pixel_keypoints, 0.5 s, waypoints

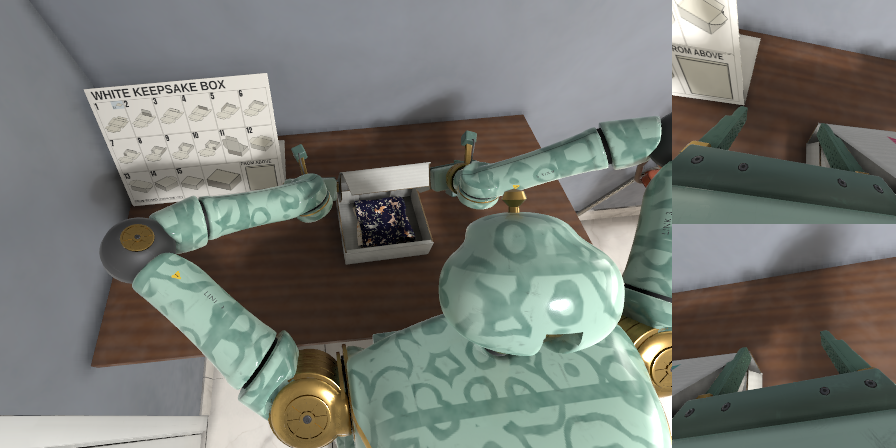R 257 -141 849, -11 -32 94, 98 -20 5, 95. L -59 -99 834, -4 -24 97, 100 -3 3, 96. Base. Camera 764, -2 -50 -87

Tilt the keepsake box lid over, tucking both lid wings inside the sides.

R618440498575425495622417495 L478460499503440496453446496
